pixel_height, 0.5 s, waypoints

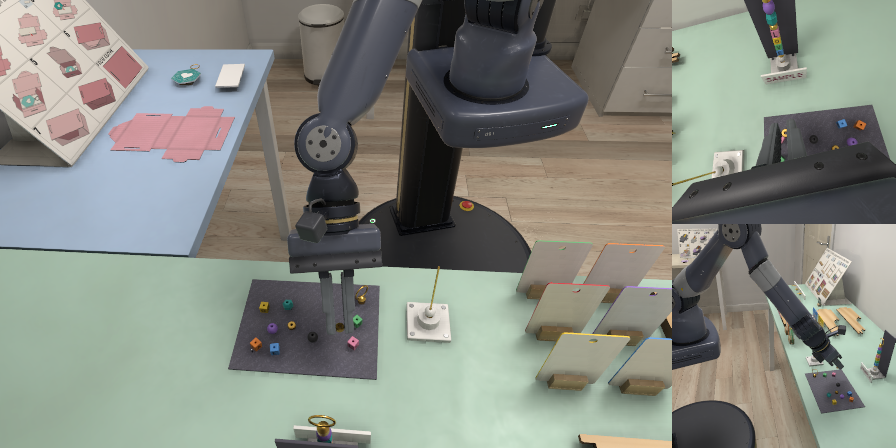R -17 497 302, 3 78 -62, -100 -1 -7, 11. Camera 566, -3 72 69, 100 4 0

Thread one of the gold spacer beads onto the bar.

R398259140500484499498
